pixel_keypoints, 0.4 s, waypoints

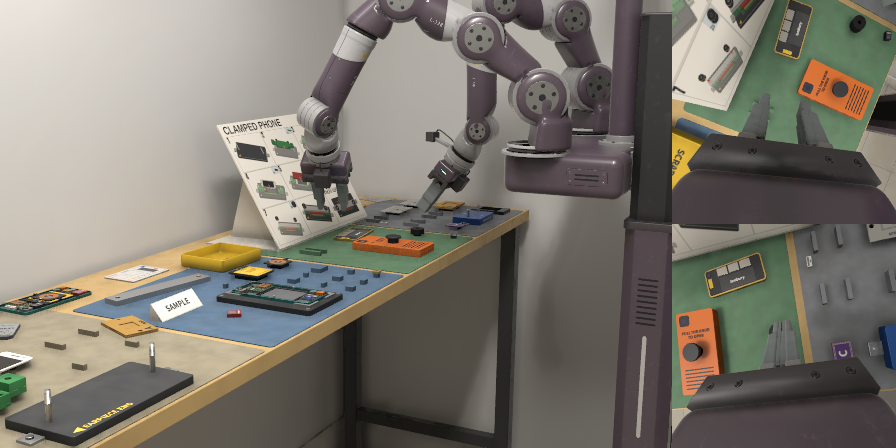R 204 -44 2156, -53 73 43, 47 -17 86, 0. L -7 -46 1963, 13 72 69, 97 6 -24, 39. Base. Camera 455, 0 -98 -20

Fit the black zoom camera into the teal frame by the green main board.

R619411499588473497593470500 L487401499508468499481465499
